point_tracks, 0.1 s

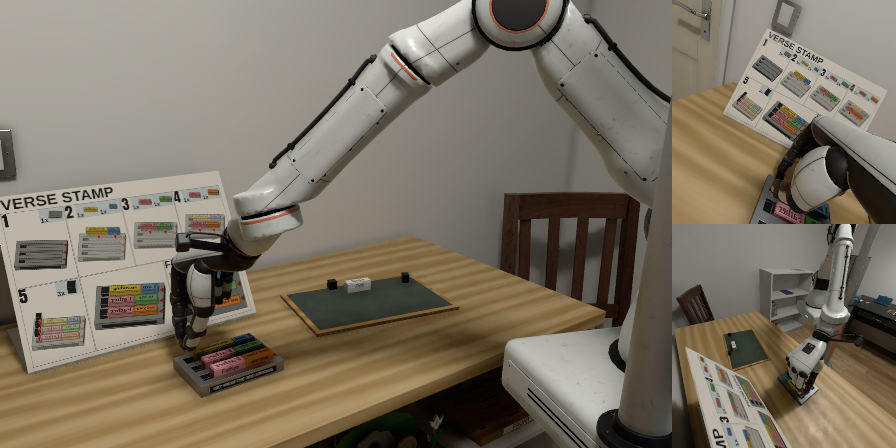R -244 178 1037, -22 94 25, -57 -33 75, 3, tips 21 49 176, 22 82 178, 10 64 89, -14 61 80, -31 60 72. Camera 548, 2 -96 -29
0: (197.7, 264.2, 1.008)
1: (188.3, 335.7, 1.029)
2: (182.7, 329.3, 1.046)
3: (0.021, 0.049, 0.176)
4: (0.022, 0.082, 0.178)
5: (0.010, 0.064, 0.089)
6: (-0.014, 0.061, 0.080)
7: (-0.031, 0.060, 0.072)

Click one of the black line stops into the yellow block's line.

0: (197.0, 266.6, 1.009)
1: (187.3, 337.9, 1.030)
2: (182.3, 332.3, 1.045)
3: (0.023, 0.064, 0.172)
4: (0.025, 0.068, 0.173)
5: (0.009, 0.064, 0.089)
7: (-0.030, 0.059, 0.073)
